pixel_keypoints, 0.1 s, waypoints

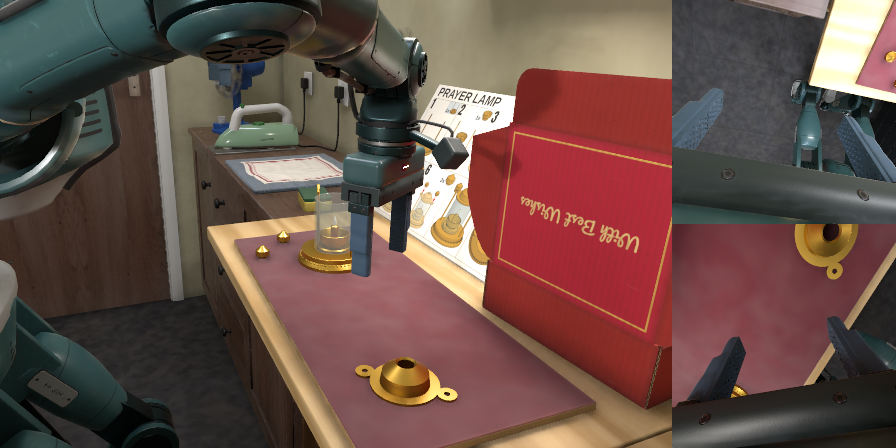R 52 33 633, -3 94 33, -54 26 -80, 79. L -229 -289 1056, -2 94 33, 37 32 -87, 110. Base. Camera 363, 2 -94 -33

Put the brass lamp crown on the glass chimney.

R563439433575573441534621432 L380181500389283500378275500 B499500500
